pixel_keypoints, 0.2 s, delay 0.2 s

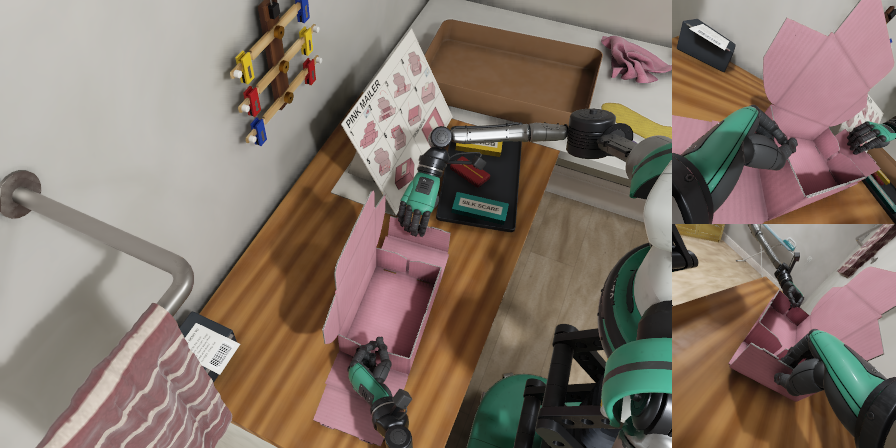R 202 16 1392, -5 77 64, -39 57 -72, 0, tips 14 37 125, 19 49 125, 5 51 124, -12 51 122, -29 53 110. L 90 255 1234, 36 -57 74, 93 29 -22, 0, tips 29 -48 119, 18 -47 120, 6 -44 72, -9 -41 65, -21 -39 58. Base. Camera 1195, -4 -62 -79

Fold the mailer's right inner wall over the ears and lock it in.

R581473461579515478577525480t505529487i500489495m500498499r501493497l503494498 L523749512548687510536681511t486517505i497485505m500500499r500500500l500500500 B500500500
